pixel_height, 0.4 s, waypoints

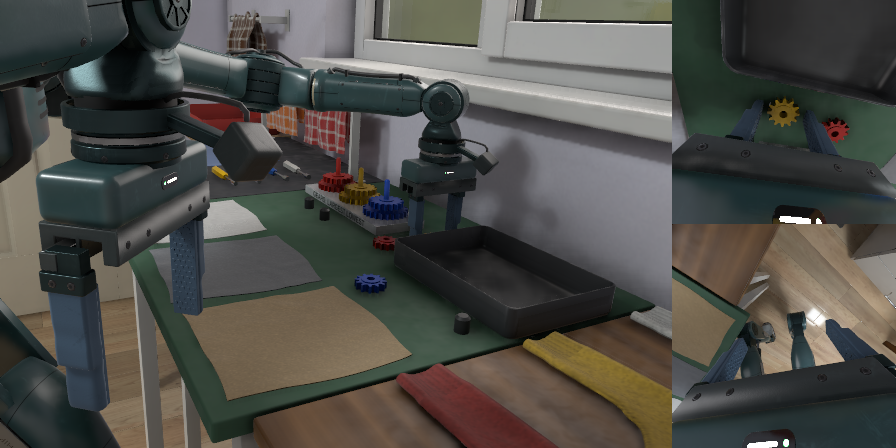R -118 197 346, 0 100 0, -23 0 -97, 110. L 164 312 889, 0 100 0, -90 0 -45, 57. Base. Camera 327, 1 32 95, 100 -3 0

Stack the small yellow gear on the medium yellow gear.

R144335130 L432234015500500499470 B500500500
